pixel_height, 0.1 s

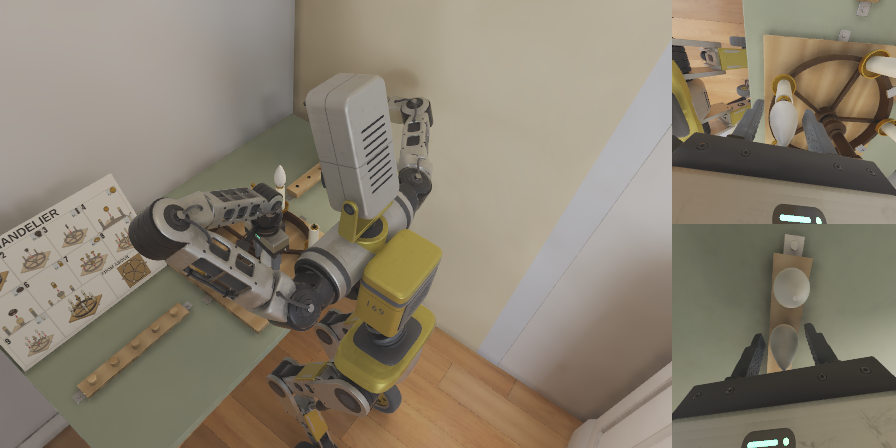R 71 1093 1326, 0 100 0, 95 0 -30, 56. L -92 960 743, 0 100 0, -69 0 72, 54. Base. Camera 1147, 6 74 67, 100 -8 0

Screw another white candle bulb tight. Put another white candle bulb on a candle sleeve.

R330153054500500500466 L266258186500500500467 B500500500
